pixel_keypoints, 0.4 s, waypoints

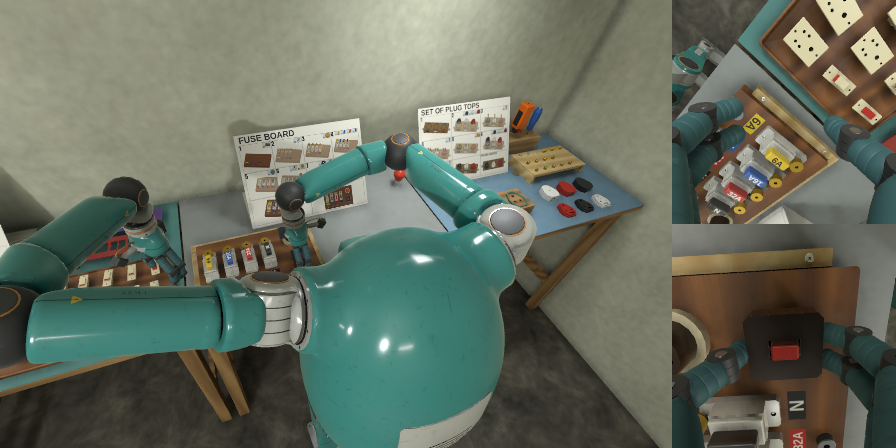R -105 93 1000, 2 68 73, 35 68 -64, 49, tips 0 -33 145, 12 34 146, -12 34 146. L -406 108 810, -7 69 73, -88 -39 28, 61, tips 0 40 145, 12 -39 146, -12 -38 146. Base. Camera 856, 6 -69 -72

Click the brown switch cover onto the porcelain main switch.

R459509508461539503466559513t500534487i500471491m500471491 L311517500314555501342579499t500501500i500500500m500500500 B500500500
